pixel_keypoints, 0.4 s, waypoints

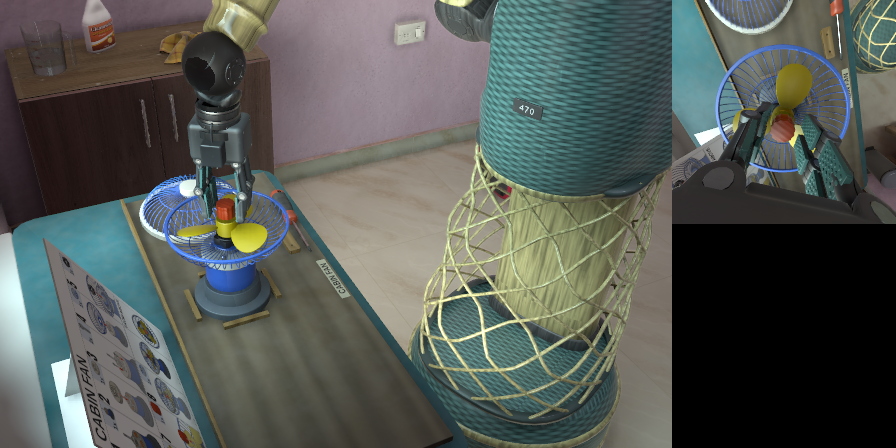R -170 -34 1153, -2 80 60, 99 11 -12, 41. Camera 864, 2 -81 -59

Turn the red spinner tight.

R384366501373478484406456518
